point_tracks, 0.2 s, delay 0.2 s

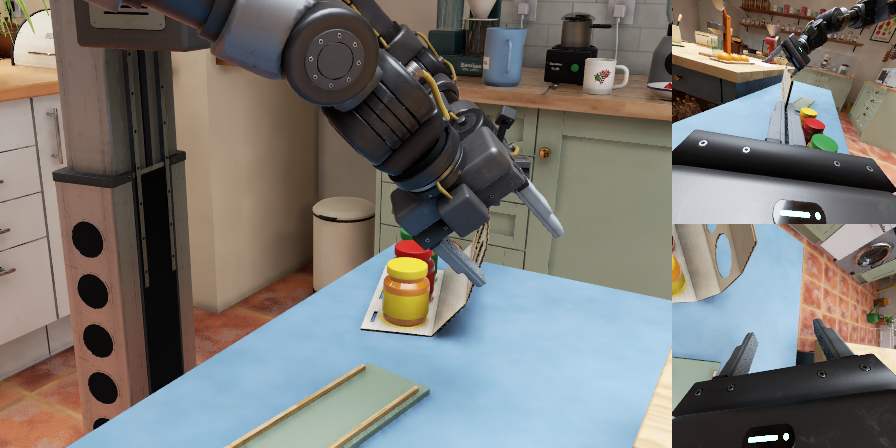R 171 24 713, 65 58 48, 75 -56 -35, 78. L 209 -53 997, -21 22 -95, -98 -5 20, 2. Base. Camera 396, 1 -95 -31
0: (438.2, 171.4, 0.655)
1: (469.3, 274.4, 0.730)
2: (554.0, 219.4, 0.696)
10: (489.7, 170.3, 1.111)
11: (480.8, 183.4, 0.999)
12: (497.2, 184.0, 0.995)
base: (0.000, 0.000, 0.000)

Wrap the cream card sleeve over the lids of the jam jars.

0: (438.2, 171.4, 0.655)
1: (469.4, 274.4, 0.730)
2: (554.1, 219.3, 0.696)
10: (475.9, 166.2, 1.114)
11: (463.3, 181.8, 1.004)
12: (477.5, 177.7, 0.998)
base: (0.000, 0.000, 0.001)
